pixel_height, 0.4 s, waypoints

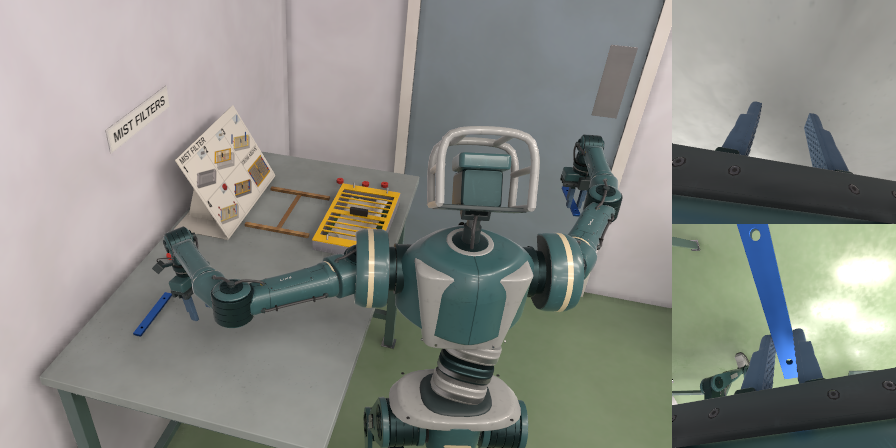R 780 1054 1651, 0 100 0, 100 0 -8, 21. L -330 1113 1199, 19 98 -11, 48 1 88, 49. Base. Camera 1171, 1 57 82, 100 -2 0

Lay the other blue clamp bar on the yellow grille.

R573203117500500500491 L181305056498421511500 B500500500
